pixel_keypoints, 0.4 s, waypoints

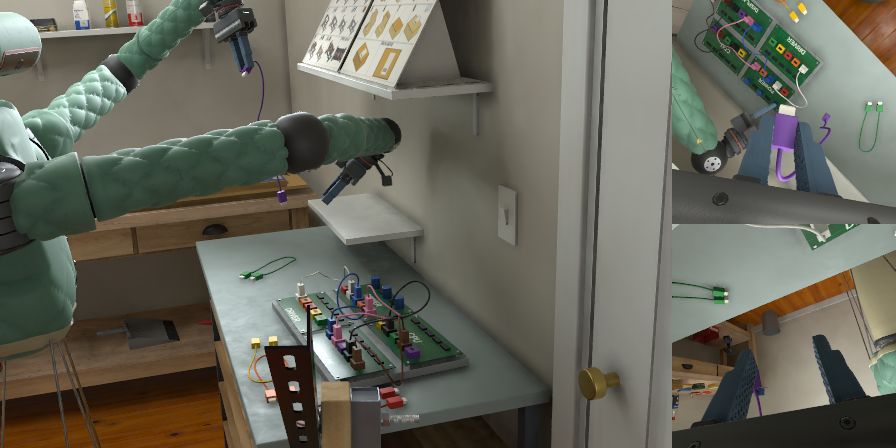R -20 -70 1939, -66 71 23, -2 28 -96, 50. L -215 -380 1822, 27 96 3, -64 16 75, 19. Base. Camera 745, -5 -96 -28

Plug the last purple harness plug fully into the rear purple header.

R523406500491452500491462500 L397189501407263496412260504 B500500500
